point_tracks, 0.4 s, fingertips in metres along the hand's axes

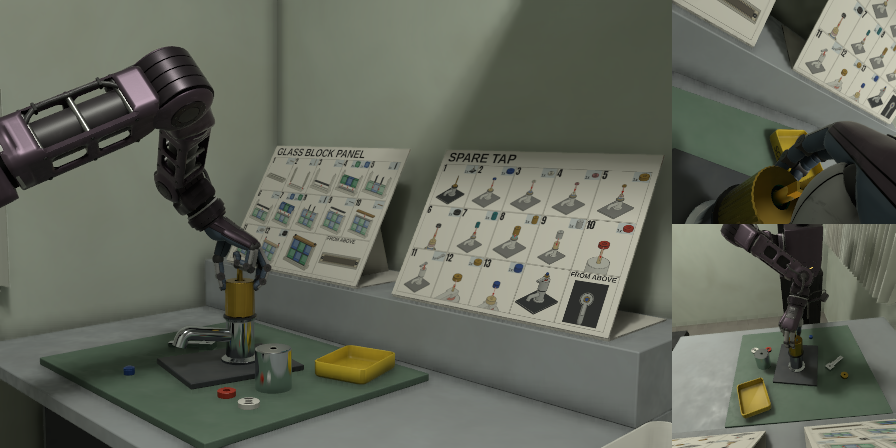R -161 99 1301, -1 99 11, 98 -1 19, 40, tips 12 13 104, 21 66 105, 6 65 105, -8 34 51, -17 33 46. Camera 1202, 1 -99 -11
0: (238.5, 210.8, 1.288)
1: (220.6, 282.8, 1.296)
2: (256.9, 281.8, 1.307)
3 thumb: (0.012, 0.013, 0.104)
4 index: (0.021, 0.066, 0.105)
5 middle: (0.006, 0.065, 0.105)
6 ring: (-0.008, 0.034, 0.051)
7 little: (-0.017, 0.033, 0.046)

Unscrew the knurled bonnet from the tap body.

0: (238.3, 210.5, 1.289)
1: (225.1, 282.7, 1.294)
2: (251.7, 281.2, 1.310)
3 thumb: (0.016, 0.051, 0.091)
4 index: (0.018, 0.044, 0.100)
5 middle: (0.005, 0.045, 0.098)
6 ring: (-0.008, 0.034, 0.048)
7 little: (-0.018, 0.034, 0.043)
